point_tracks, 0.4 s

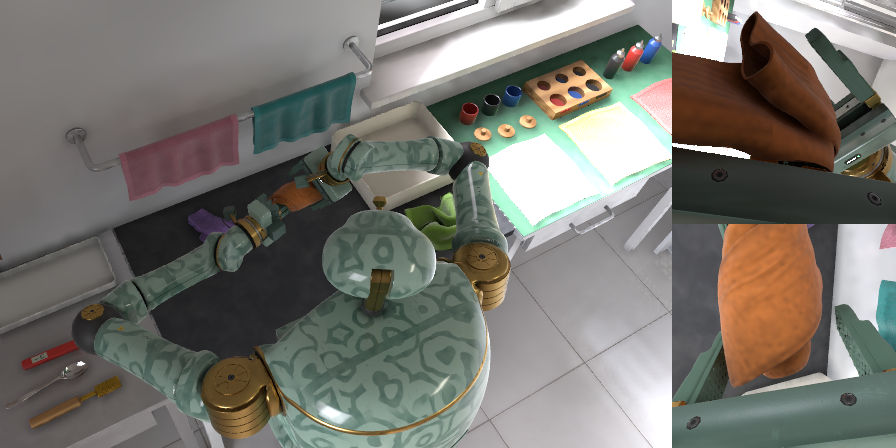R -68 -78 1436, -49 24 84, -57 -81 -9, 80. L -81 -62 1416, 72 -57 39, -1 -57 -82, 3. Base. Camera 1451, 6 -56 -83
0: (330.4, 170.8, 1.335)
1: (317.5, 206.2, 1.441)
2: (291.4, 169.1, 1.431)
10: (255.6, 226.2, 1.370)
11: (297.5, 191.5, 1.407)
12: (298.2, 198.0, 1.426)
base: (0.000, 0.000, 0.000)

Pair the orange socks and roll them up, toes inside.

0: (330.3, 170.8, 1.336)
1: (315.6, 203.5, 1.441)
2: (293.0, 171.5, 1.433)
10: (255.6, 226.2, 1.369)
11: (297.6, 191.5, 1.407)
12: (298.2, 198.0, 1.426)
